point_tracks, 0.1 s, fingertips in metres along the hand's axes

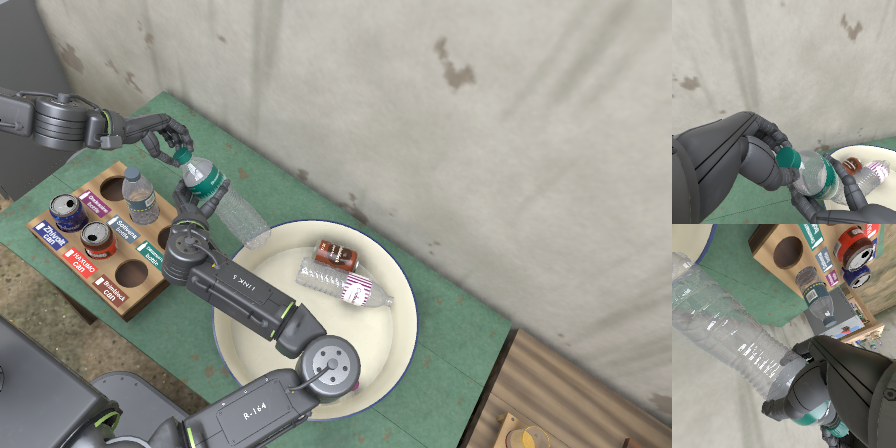R -237 -79 927, 46 -77 45, -77 -10 63, 51, tips 13 9 105, 18 72 106, 4 72 106, -10 72 103, -23 78 90. L -280 -127 860, 46 57 68, -44 81 -38, 22, tips 11 -21 104, 18 -55 105, 3 -56 106, -11 -51 102, -24 -53 92. Base. Camera 1119, 18 -48 -86
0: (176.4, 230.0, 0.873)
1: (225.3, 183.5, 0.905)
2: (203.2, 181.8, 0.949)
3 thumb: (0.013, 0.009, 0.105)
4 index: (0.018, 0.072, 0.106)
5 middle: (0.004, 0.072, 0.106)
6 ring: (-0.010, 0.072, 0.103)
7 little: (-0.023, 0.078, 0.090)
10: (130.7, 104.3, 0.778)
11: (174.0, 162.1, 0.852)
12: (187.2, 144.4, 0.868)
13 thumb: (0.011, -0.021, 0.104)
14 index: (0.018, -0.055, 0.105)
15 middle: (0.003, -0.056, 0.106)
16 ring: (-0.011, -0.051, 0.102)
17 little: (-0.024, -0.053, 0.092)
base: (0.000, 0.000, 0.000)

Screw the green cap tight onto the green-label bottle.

0: (176.2, 229.9, 0.873)
1: (222.7, 183.1, 0.909)
2: (205.1, 181.7, 0.944)
3 thumb: (0.013, 0.032, 0.102)
4 index: (0.017, 0.062, 0.106)
5 middle: (0.004, 0.063, 0.104)
6 ring: (-0.010, 0.066, 0.102)
7 little: (-0.022, 0.078, 0.091)
10: (130.2, 105.0, 0.782)
11: (174.7, 158.8, 0.862)
12: (186.2, 148.9, 0.863)
13 thumb: (0.015, -0.047, 0.094)
14 index: (0.017, -0.039, 0.098)
15 middle: (0.004, -0.047, 0.102)
17 little: (-0.023, -0.053, 0.092)
